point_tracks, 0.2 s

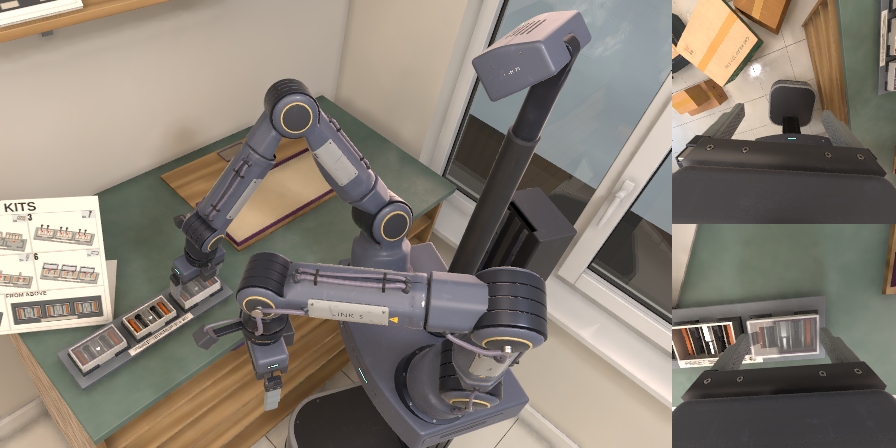R -334 136 1318, -28 55 79, 70 -45 56, 100. L -122 235 897, -13 69 71, -35 -70 62, 110. Base. Camera 1135, 13 -69 -71
0: (198.8, 254.8, 1.223)
1: (172.8, 293.4, 1.284)
2: (215.2, 268.0, 1.351)
10: (262.4, 327.1, 0.812)
11: (249.7, 335.2, 0.938)
12: (270.7, 404.9, 0.857)
base: (0.000, 0.000, 0.000)

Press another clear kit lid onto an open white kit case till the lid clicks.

0: (198.7, 254.7, 1.223)
1: (174.5, 292.2, 1.287)
2: (213.6, 269.0, 1.348)
10: (262.3, 327.2, 0.812)
11: (249.6, 335.3, 0.938)
12: (270.6, 405.1, 0.857)
